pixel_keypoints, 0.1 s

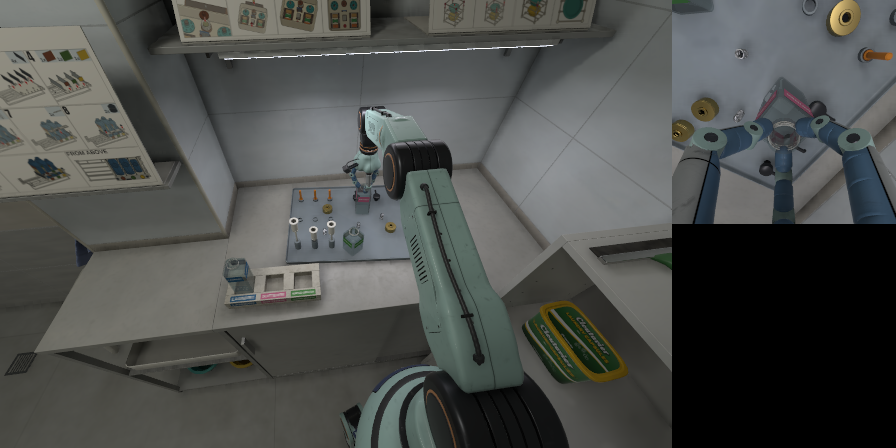R 105 -140 924, 0 66 75, -12 -75 65, 26, tips 0 -21 147, 18 11 147, -18 10 147. Base. Camera 1561, 0 -65 -76

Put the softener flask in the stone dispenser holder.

R530401500529446506526438494t500527485i468482477m531483477 B500500500
